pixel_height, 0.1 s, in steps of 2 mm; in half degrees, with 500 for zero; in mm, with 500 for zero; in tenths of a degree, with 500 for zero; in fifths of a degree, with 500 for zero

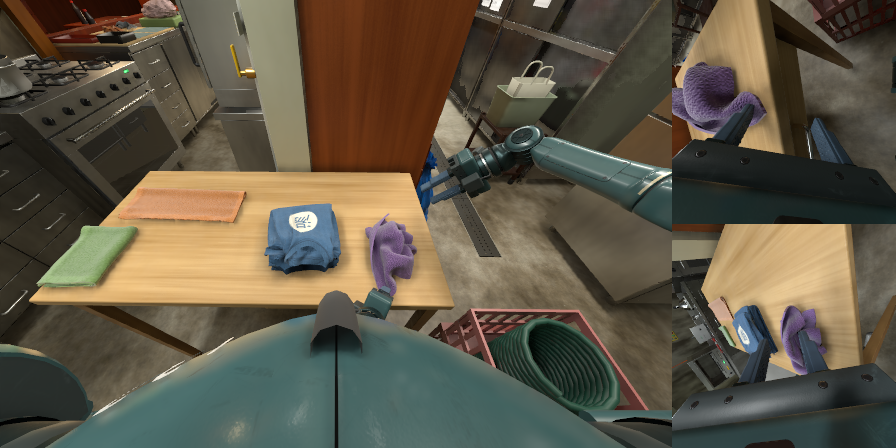R 250 391 450, -70 71 9, 70 71 -11, 41. L 104 542 207, 33 76 55, -38 64 -66, 81. Base. Head 0 49. Camera 1329, 0 75 66, 100 0 0

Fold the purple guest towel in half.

R430193469 L378309393499500500496 B500500500 E500500
